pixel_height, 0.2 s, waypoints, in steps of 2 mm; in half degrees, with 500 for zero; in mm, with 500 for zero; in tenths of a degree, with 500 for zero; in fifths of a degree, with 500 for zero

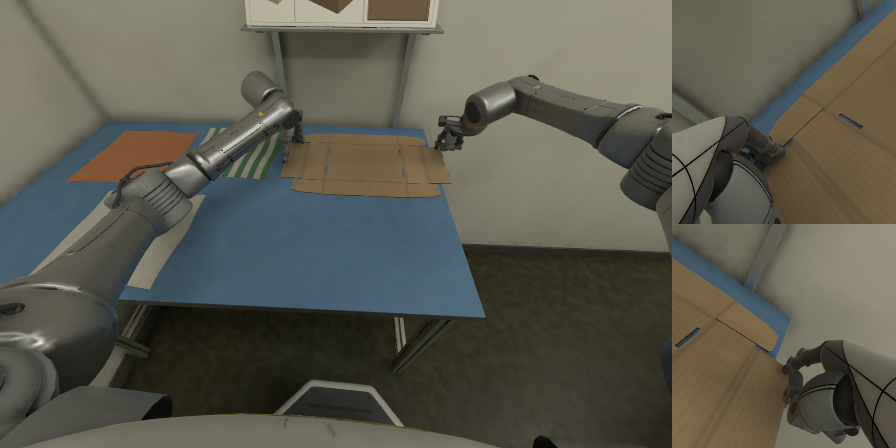R 341 469 662, -1 100 -5, 15 5 99, 0, tips 27 85 102, 31 119 131, 5 44 71, -11 41 64. L -137 464 704, -1 100 -5, -23 -6 -97, 104, tips 9 10 133, 25 -113 135, 6 -114 135, -11 -113 132. Base. Head 5 50. Camera 1285, 0 77 64, 100 0 0

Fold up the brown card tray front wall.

R444158407500500500500t500500500i500499500m500500499r500500501 L294150409499501500500t500500500i500500500m502505501r500500500 B500500500
